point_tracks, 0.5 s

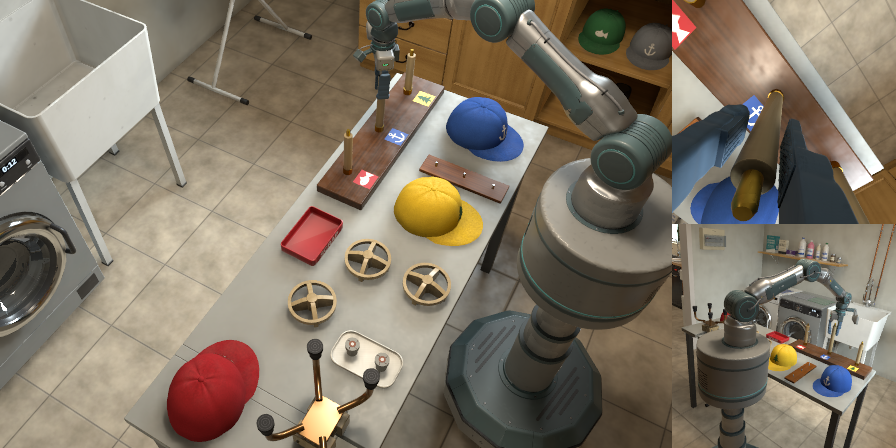R 131 -402 1852, 2 61 79, -9 -79 61, 34. Base. Camera 1422, 0 -61 -80
0: (381.7, 51.6, 1.757)
1: (381.1, 91.6, 1.835)
2: (378.7, 79.6, 1.868)
base: (0.000, 0.000, 0.000)

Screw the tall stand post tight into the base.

0: (376.9, 54.3, 1.750)
1: (384.4, 89.7, 1.840)
2: (366.4, 86.7, 1.849)
